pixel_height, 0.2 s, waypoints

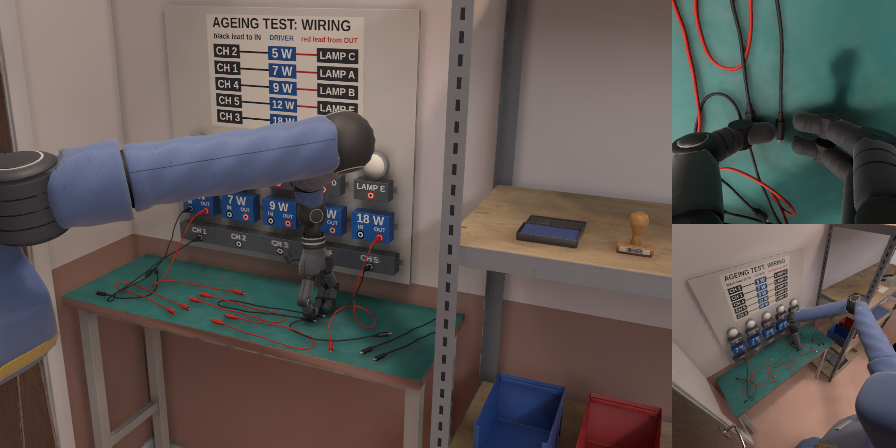R -47 806 1685, 5 100 -9, 44 6 90, 18, tips 0 -21 158, 15 19 159, -15 20 159. Base. Camera 817, 0 32 95, 100 0 0

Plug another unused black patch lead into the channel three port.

R318312006500500500502t500499501i500502501m500501501 B500500500
